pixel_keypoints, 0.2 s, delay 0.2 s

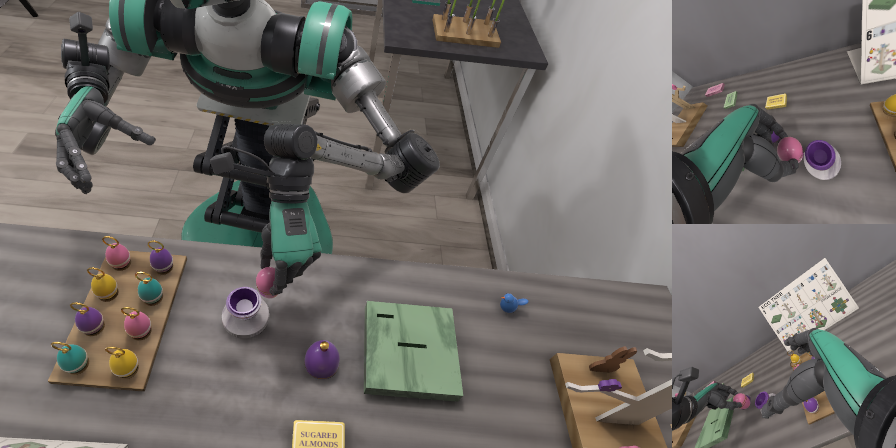R -340 -103 692, 75 66 -3, -56 60 -58, 96, tips 15 -12 123, 21 106 124, 4 106 125, -13 107 122, -28 104 102. L -105 87 718, -33 66 67, -37 -74 56, 23, tips 15 -18 124, 15 -68 125, 7 -45 63, -10 -43 56, -22 -42 51. Camera 750, 9 -63 -77

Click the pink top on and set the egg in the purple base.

R226324500 L424521509407581502410602514t500489499i501511498m500500500r500501500l501501501
